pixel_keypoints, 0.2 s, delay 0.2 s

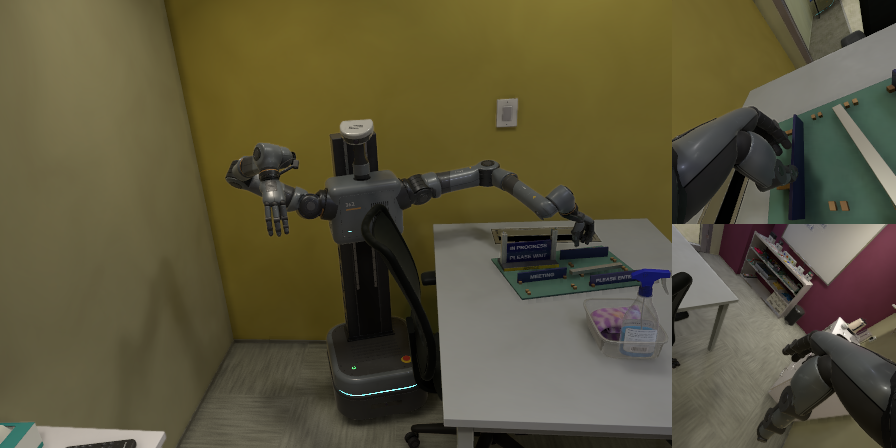R -169 -2 1615, 10 92 39, 13 38 -92, 96, tips 17 -13 122, 29 106 123, 6 107 125, -18 107 121. L 902 64 1917, 9 91 40, -90 25 -36, 25, tips 17 -26 124, 25 -67 125, 6 -68 125, -14 -67 121. Base. Camera 1722, -9 -92 -39

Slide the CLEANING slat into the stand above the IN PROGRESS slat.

R440442500444487500446507500 L745480501736524510749525493t500500500i500500500r500500500 B500500500
